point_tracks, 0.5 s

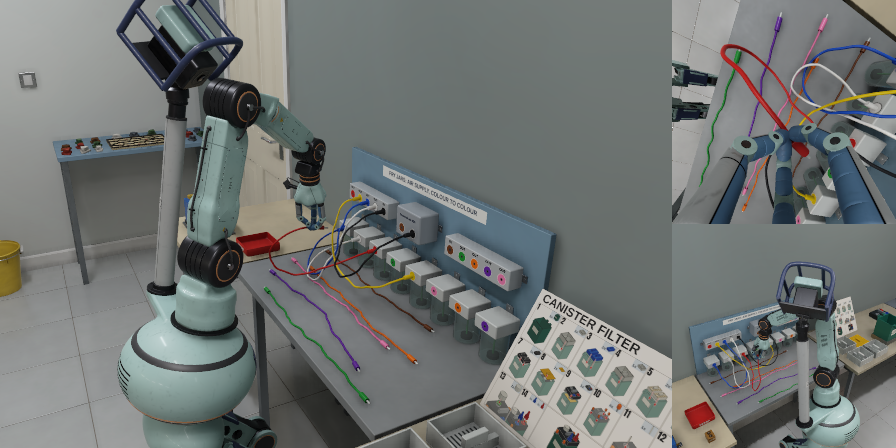R -74 6 1740, 1 86 51, 92 -21 33, 0, tips 0 -1 146, 10 9 146, -6 4 143. Base. Camera 871, 0 -93 -37
0: (309.2, 189.8, 1.679)
1: (307.5, 225.8, 1.737)
2: (313.6, 224.4, 1.744)
3: (0.000, -0.001, 0.146)
4: (0.010, 0.009, 0.146)
5: (-0.006, 0.004, 0.143)
base: (0.000, 0.000, 0.000)

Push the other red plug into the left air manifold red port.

0: (319.1, 168.5, 1.776)
1: (308.4, 204.9, 1.824)
2: (328.4, 198.2, 1.861)
3: (0.000, 0.036, 0.109)
4: (-0.033, -0.018, 0.093)
5: (0.032, -0.018, 0.098)
